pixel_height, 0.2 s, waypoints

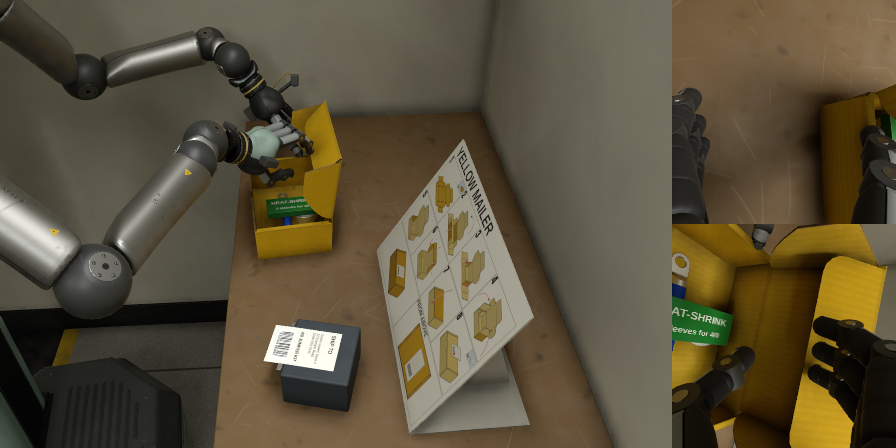R -98 776 1092, 60 56 57, 44 -83 35, 48, tips 0 -34 145, 23 32 146, 0 32 147, -23 28 145. L -109 878 1298, 57 79 -22, 7 -32 -95, 126, tips 0 76 145, 23 -74 147, 0 -74 147, -23 -74 147. Base. Camera 942, -1 66 75, 100 2 0

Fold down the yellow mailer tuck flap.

R277154175502500498501t500500500i500500500m500502500r500495499 L295146050507500503492t500477507i500501500m500500500r500500500 B500500500
